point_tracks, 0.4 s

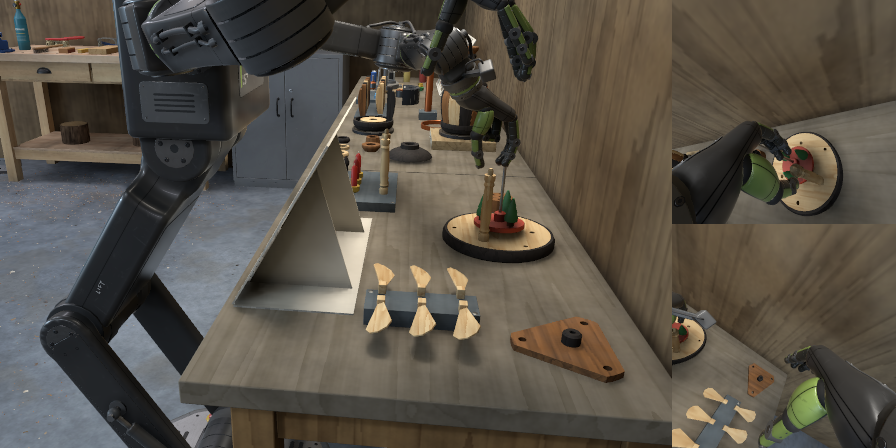R 178 -201 767, -1 93 36, 99 5 -11, 96, tips 15 -12 123, 21 106 124, 4 106 125, -13 107 122, -28 104 102. L 284 -117 1085, 0 94 34, -93 13 -34, 32, tips 15 -23 125, 24 -70 126, 6 -70 126, -9 -40 66, -21 -39 60. Base. Camera 464, 1 -93 -36
0: (482.9, -34.4, 0.723)
1: (427.9, 66.0, 0.773)
2: (519.6, 68.3, 0.760)
3: (0.015, -0.012, 0.123)
4: (0.021, 0.106, 0.124)
5: (0.004, 0.106, 0.125)
6: (-0.013, 0.107, 0.122)
7: (-0.028, 0.104, 0.102)
10: (496.8, 91.8, 1.044)
11: (478.8, 160.0, 1.076)
12: (502.9, 157.3, 1.094)
13: (0.015, -0.023, 0.125)
14: (0.024, -0.070, 0.126)
15: (0.006, -0.070, 0.126)
16: (-0.009, -0.040, 0.066)
17: (-0.021, -0.039, 0.060)
base: (0.000, 0.000, 0.000)

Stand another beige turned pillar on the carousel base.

0: (482.9, -34.3, 0.723)
1: (427.9, 66.0, 0.773)
2: (519.6, 68.3, 0.760)
10: (496.8, 88.4, 1.042)
11: (478.0, 156.9, 1.074)
12: (503.6, 154.1, 1.093)
13: (0.015, -0.021, 0.125)
14: (0.024, -0.073, 0.126)
15: (0.006, -0.073, 0.126)
16: (-0.009, -0.040, 0.065)
